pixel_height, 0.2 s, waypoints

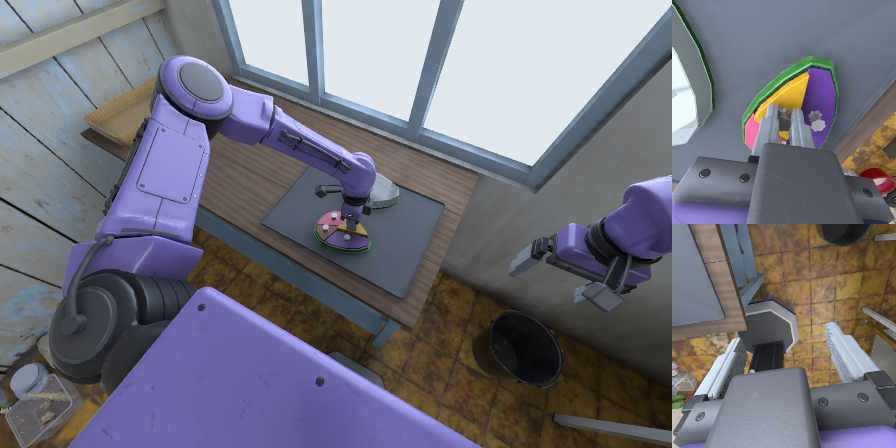R 363 439 162, 0 100 0, 88 0 -47, 94. L 49 649 413, 0 100 0, -30 0 -95, 16. Camera 707, 0 85 53, 100 0 0

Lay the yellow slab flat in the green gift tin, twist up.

R547280268 L352224047500500500496
